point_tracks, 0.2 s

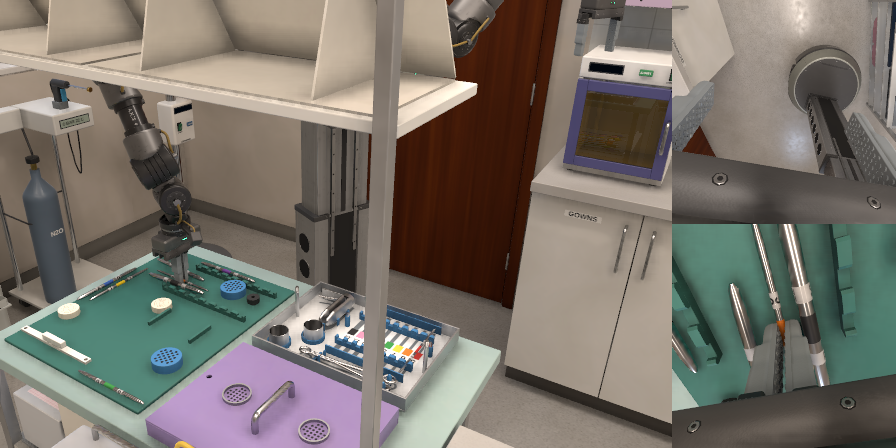R -365 124 1442, -1 90 43, -55 36 -76, 5. L 627 -425 1482, -1 90 43, -83 23 -51, 110. Base. Camera 760, 1 -90 -43
0: (175.1, 230.0, 1.390)
1: (184.1, 273.4, 1.451)
2: (176.4, 277.8, 1.433)
10: (603.8, -5.1, 1.431)
11: (576.9, 49.9, 1.449)
12: (610.0, 45.3, 1.515)
base: (0.000, 0.000, 0.000)

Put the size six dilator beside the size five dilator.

0: (174.3, 222.9, 1.382)
1: (182.7, 267.3, 1.442)
2: (176.3, 270.8, 1.426)
10: (603.8, -5.1, 1.430)
11: (576.9, 49.9, 1.449)
12: (610.0, 45.3, 1.515)
